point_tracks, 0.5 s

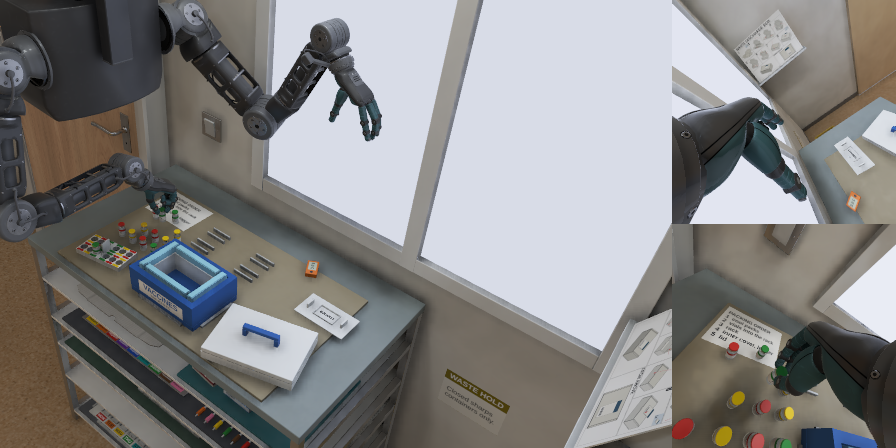R -522 -45 1883, -11 78 61, 72 -37 59, 11, tips 15 33 124, 24 60 125, 6 59 125, -10 41 59. L 36 -240 1554, -11 79 60, -77 -45 45, 96, tips 15 12 123, 21 -106 124, 4 -106 125, -13 -107 122. Base. Camera 1270, 11 -79 -60
0: (158.0, 174.6, 1.810)
1: (156.0, 209.7, 1.874)
2: (165.1, 206.1, 1.892)
3: (0.015, 0.033, 0.124)
4: (0.024, 0.060, 0.125)
5: (0.006, 0.059, 0.125)
6: (-0.010, 0.041, 0.059)
10: (355.7, 80.8, 1.482)
11: (331.6, 117.0, 1.580)
12: (368.2, 134.9, 1.528)
13: (0.015, 0.012, 0.123)
14: (0.021, -0.106, 0.124)
15: (0.004, -0.106, 0.125)
16: (-0.013, -0.107, 0.122)
base: (0.000, 0.000, 0.000)

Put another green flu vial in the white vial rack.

0: (114.8, 186.2, 1.716)
1: (116.4, 221.6, 1.785)
2: (122.8, 219.0, 1.797)
3: (0.016, 0.045, 0.120)
4: (0.023, 0.053, 0.123)
5: (0.006, 0.053, 0.122)
6: (-0.010, 0.042, 0.056)
10: (355.6, 81.0, 1.481)
11: (331.5, 117.2, 1.580)
12: (368.1, 135.0, 1.527)
